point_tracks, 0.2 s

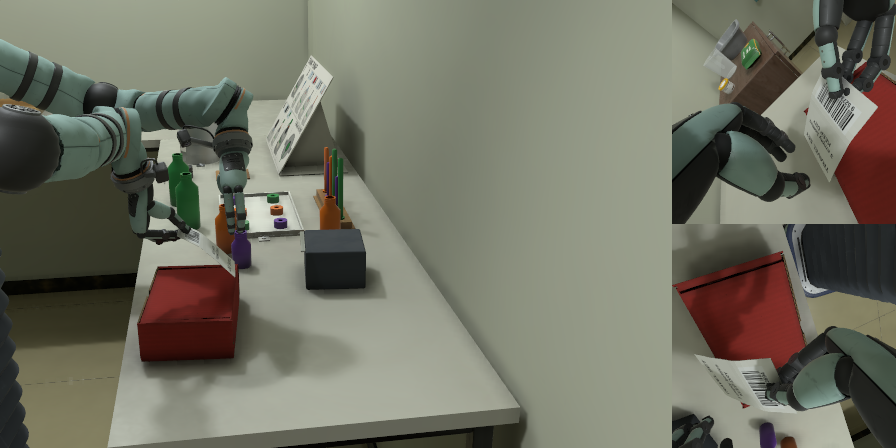R -244 12 1242, 68 32 66, -57 80 20, 0, tips 12 34 105, 17 42 105, 4 43 104. L -169 -1 1282, 0 94 34, -26 -33 91, 24, tips 13 -21 105, 17 -58 106, 4 -58 105. Base. Camera 1383, 0 -94 -34
0: (115.5, 205.6, 1.163)
1: (184.3, 225.6, 1.240)
2: (177.7, 235.7, 1.244)
3: (0.012, 0.034, 0.105)
4: (0.017, 0.042, 0.105)
5: (0.004, 0.043, 0.104)
10: (228.4, 151.0, 1.242)
11: (229.8, 218.0, 1.302)
12: (233.5, 226.8, 1.262)
13: (0.013, -0.021, 0.105)
14: (0.017, -0.058, 0.106)
15: (0.004, -0.058, 0.105)
base: (0.000, 0.000, 0.000)

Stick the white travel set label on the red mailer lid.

0: (114.8, 214.3, 1.167)
1: (184.1, 235.1, 1.242)
2: (177.4, 245.1, 1.246)
3: (0.017, 0.059, 0.092)
4: (0.016, 0.028, 0.098)
5: (0.004, 0.035, 0.098)
10: (227.9, 152.0, 1.241)
11: (229.3, 219.0, 1.301)
12: (233.0, 227.8, 1.261)
15: (0.003, -0.057, 0.105)
